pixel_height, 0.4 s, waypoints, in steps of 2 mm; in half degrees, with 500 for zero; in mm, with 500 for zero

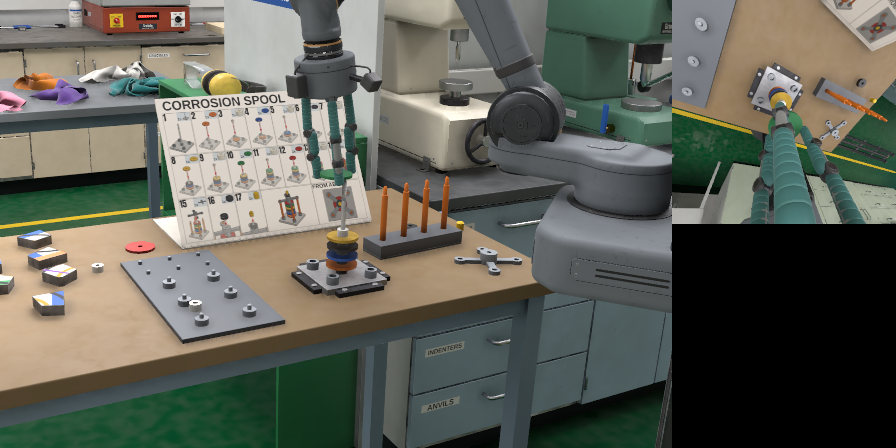R 12 399 1452, 13 99 6, -16 -4 99, 52. Camera 1401, 1 32 95, 100 -3 0

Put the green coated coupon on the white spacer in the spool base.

R343172499500500500495
